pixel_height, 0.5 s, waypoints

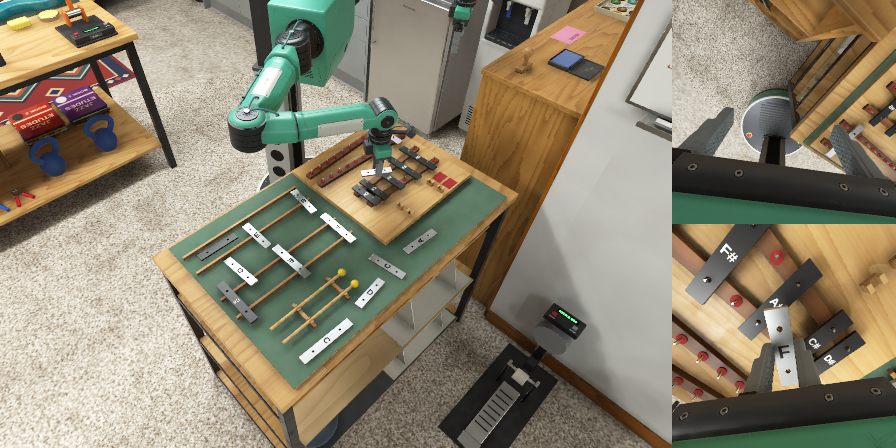R 129 960 1054, 0 100 0, 19 0 -98, 23. L 408 744 1458, 0 100 0, -33 0 -94, 110. Base. Camera 1054, 0 76 65, 100 0 0

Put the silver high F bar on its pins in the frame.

R344167094500571500492 L457039309 B500500500
